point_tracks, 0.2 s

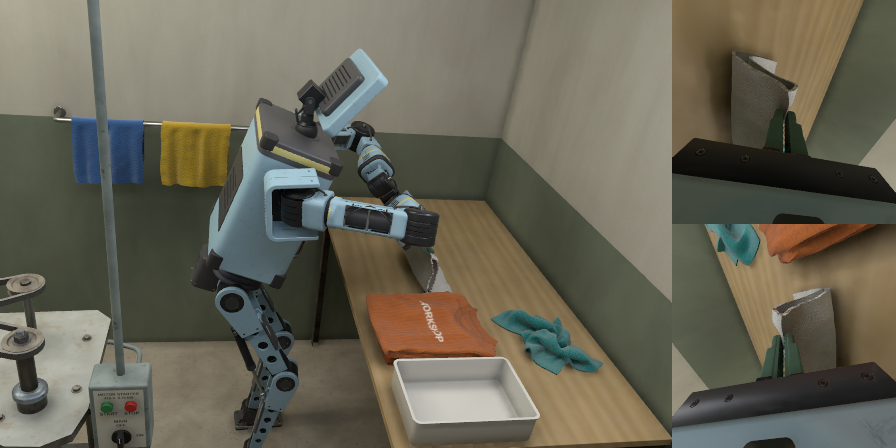R 309 90 2063, 61 63 48, -77 61 19, 4. L 281 1 2223, 62 64 45, 77 -60 -21, 5. Base. Camera 1981, 11 -87 -47
0: (408.1, 227.5, 2.005)
1: (431.2, 247.9, 2.061)
2: (425.4, 252.4, 2.065)
10: (394.4, 201.3, 2.169)
11: (416.6, 221.3, 2.220)
12: (411.1, 225.4, 2.225)
base: (0.000, 0.000, 0.000)

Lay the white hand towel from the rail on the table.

0: (403.1, 231.2, 2.009)
1: (425.8, 251.8, 2.065)
2: (421.0, 255.4, 2.068)
10: (389.8, 204.6, 2.172)
11: (411.5, 225.0, 2.224)
12: (407.0, 228.3, 2.228)
